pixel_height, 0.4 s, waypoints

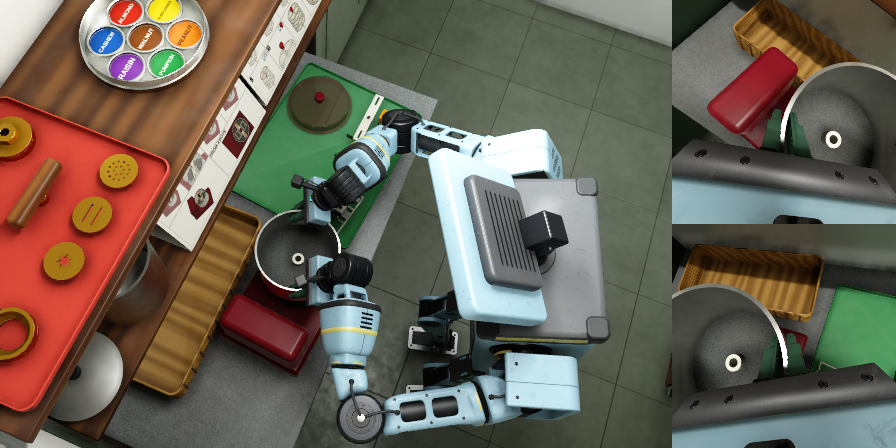R -63 1513 637, -59 81 -2, -4 0 100, 9. L -57 1511 439, -62 79 0, -2 -1 100, 9. Base. Camera 1797, 3 93 38, 100 -3 0

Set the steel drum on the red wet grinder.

R292218287500499499491 L292295286500499499491 B500500500
